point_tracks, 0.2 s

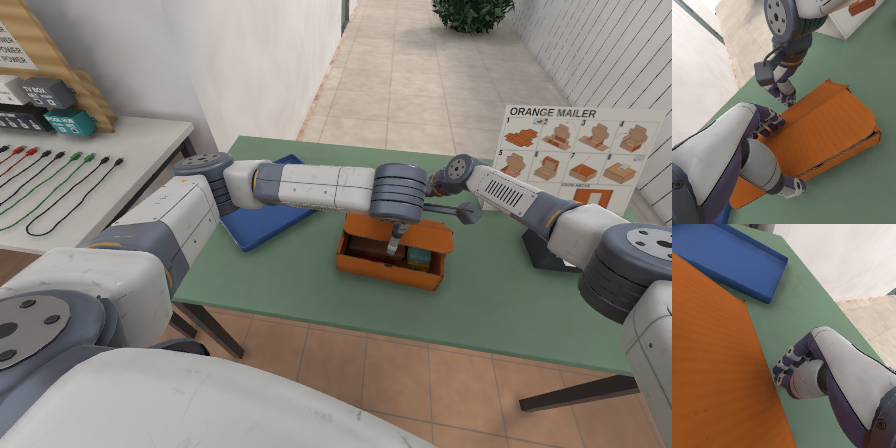R 179 -33 759, -18 71 68, -54 -65 54, 0, tips 14 42 124, 21 52 126, 4 51 125, -12 51 121, -27 53 109. L 123 17 572, 0 66 75, -26 72 -64, 85, tips 15 1 124, 21 -99 125, 4 -100 125, -13 -96 122, -28 -94 108. Base. Head 24 51. Camera 1410, 0 -64 -77
0: (415.0, 175.7, 0.677)
1: (401.2, 213.5, 0.753)
2: (396.4, 209.0, 0.764)
3: (0.014, 0.042, 0.124)
4: (0.021, 0.052, 0.126)
5: (0.004, 0.051, 0.125)
6: (-0.012, 0.051, 0.121)
7: (-0.027, 0.053, 0.109)
10: (404.7, 188.2, 0.481)
11: (390.2, 250.9, 0.538)
12: (396.4, 213.8, 0.605)
13: (0.015, 0.001, 0.124)
14: (0.021, -0.099, 0.125)
15: (0.004, -0.100, 0.125)
16: (-0.013, -0.096, 0.122)
17: (-0.028, -0.094, 0.108)
base: (0.000, 0.000, 0.000)
head: (0.412, 0.882)

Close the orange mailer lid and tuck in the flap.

0: (415.1, 175.7, 0.677)
1: (401.3, 213.5, 0.753)
2: (396.5, 209.0, 0.764)
3: (0.015, 0.045, 0.123)
4: (0.021, 0.048, 0.125)
5: (0.004, 0.052, 0.124)
6: (-0.012, 0.052, 0.121)
7: (-0.028, 0.053, 0.109)
10: (404.3, 189.8, 0.483)
11: (390.2, 249.7, 0.543)
12: (395.2, 217.7, 0.602)
13: (0.015, 0.000, 0.124)
14: (0.021, -0.097, 0.125)
15: (0.004, -0.099, 0.125)
16: (-0.013, -0.095, 0.122)
